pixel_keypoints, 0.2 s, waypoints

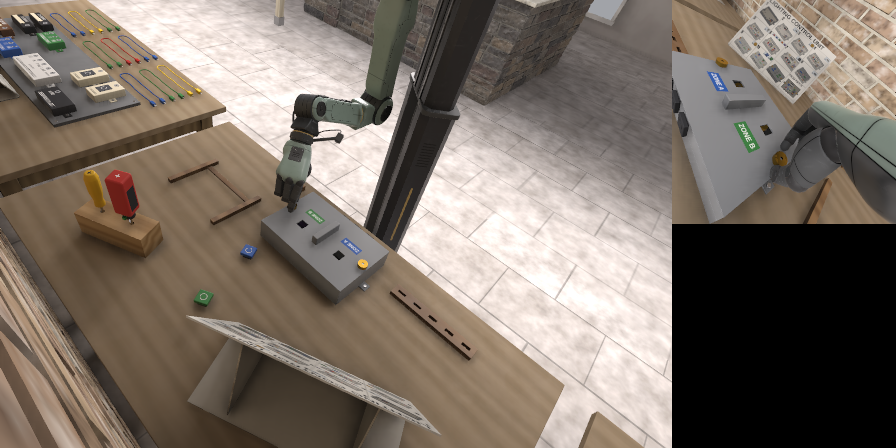R -120 -62 1091, -20 77 61, -18 58 -79, 16, tips 20 31 148, 20 82 150, 8 52 89, -13 48 80. Base. Camera 835, 17 -69 -71

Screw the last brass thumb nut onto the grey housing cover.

R461414497458463498456472506t500500500i499500500m500500499r500500500 B500500500
